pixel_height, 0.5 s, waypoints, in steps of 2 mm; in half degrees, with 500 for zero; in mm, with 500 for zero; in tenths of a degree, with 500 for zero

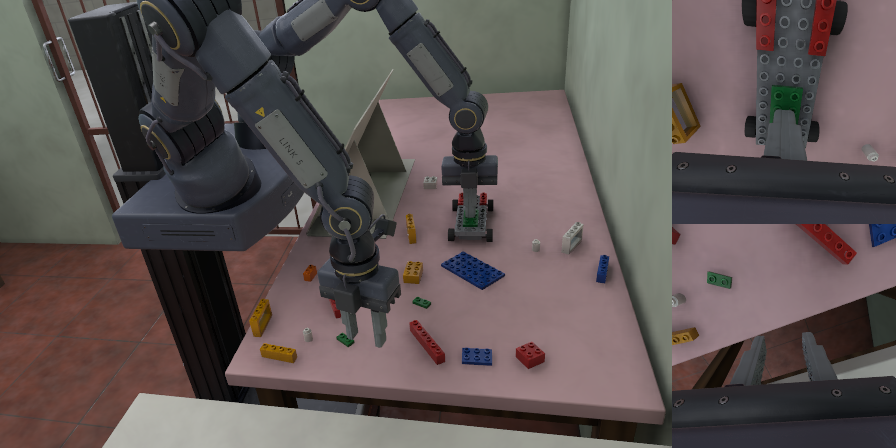R -33 580 657, 0 100 0, 87 0 -50, 38. L 208 621 1059, 0 100 0, 97 0 -24, 0. Base. Camera 1417, -7 50 86, 99 14 0

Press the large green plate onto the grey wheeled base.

R365332419500501499500 L470215392500500500500 B500500499
